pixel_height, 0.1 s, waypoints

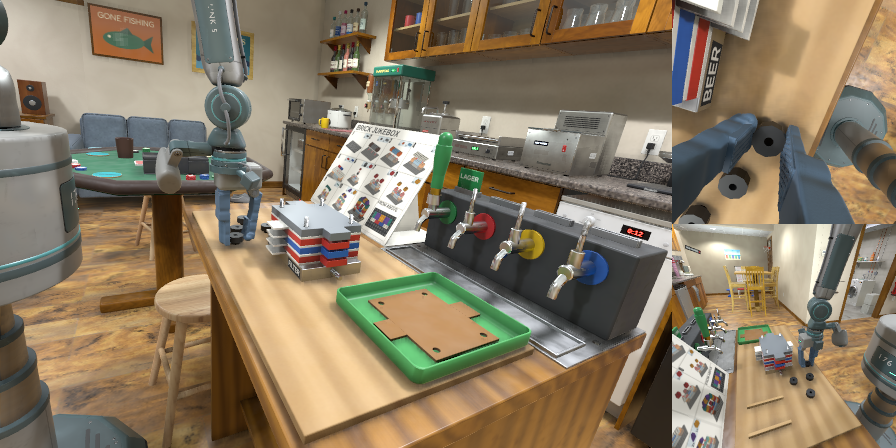R -190 263 666, 0 100 0, -86 0 -51, 28. Camera 295, 3 30 95, 99 -10 0

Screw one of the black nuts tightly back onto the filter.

R229204100500482500473
